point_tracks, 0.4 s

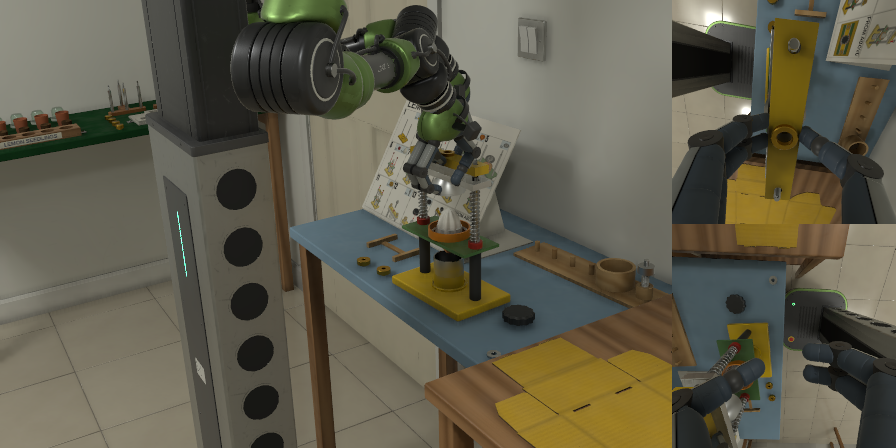R 177 -57 1336, 6 93 37, -82 26 -52, 34, tips 0 -26 129, 12 25 130, -12 25 130. L 204 -128 1500, 5 94 34, 85 -22 48, 25, tips 0 22 145, 12 -20 146, -12 -20 146. Base. Camera 732, -7 -93 -37
0: (442.2, 116.5, 1.291)
1: (455.3, 184.2, 1.350)
2: (430.7, 192.1, 1.322)
3: (0.000, -0.026, 0.129)
4: (0.012, 0.025, 0.130)
5: (-0.012, 0.025, 0.130)
10: (446.3, 88.2, 1.459)
11: (456.0, 151.1, 1.511)
12: (436.5, 155.4, 1.490)
13: (0.000, 0.022, 0.145)
14: (0.012, -0.020, 0.146)
15: (-0.012, -0.020, 0.146)
base: (0.000, 0.000, 0.000)

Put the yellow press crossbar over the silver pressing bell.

0: (442.1, 116.5, 1.291)
1: (455.2, 184.2, 1.350)
2: (430.5, 192.1, 1.322)
10: (446.2, 90.1, 1.460)
11: (452.8, 153.5, 1.509)
12: (439.6, 156.5, 1.494)
13: (0.000, -0.009, 0.131)
14: (0.012, 0.008, 0.133)
15: (-0.012, 0.007, 0.133)
